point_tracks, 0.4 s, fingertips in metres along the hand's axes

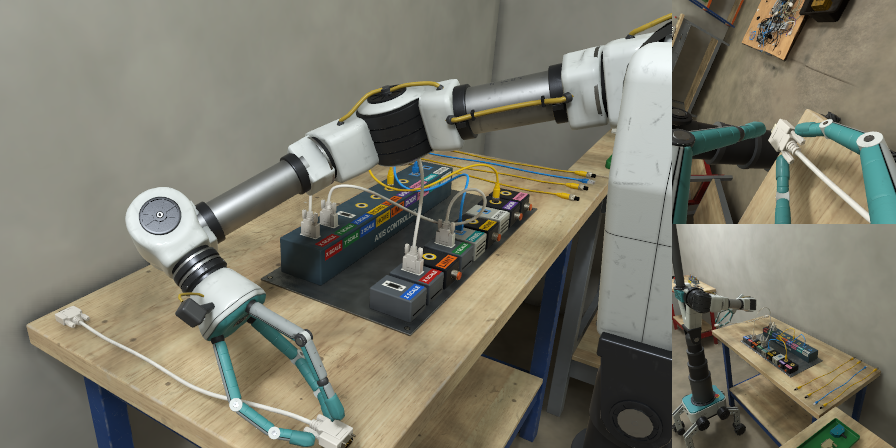R -16 216 663, 65 73 -19, -48 59 65, 37, tips 0 -30 199, 20 9 200, -20 10 200. Base. Camera 532, 0 -91 -41
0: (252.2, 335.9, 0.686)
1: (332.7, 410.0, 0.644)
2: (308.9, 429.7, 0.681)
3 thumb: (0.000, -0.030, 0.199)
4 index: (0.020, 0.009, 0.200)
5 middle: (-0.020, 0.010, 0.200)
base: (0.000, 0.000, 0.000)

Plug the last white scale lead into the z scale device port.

0: (269.9, 309.9, 0.696)
1: (336.0, 395.1, 0.659)
2: (317.8, 405.7, 0.688)
4 index: (0.008, 0.007, 0.197)
5 middle: (-0.009, 0.008, 0.198)
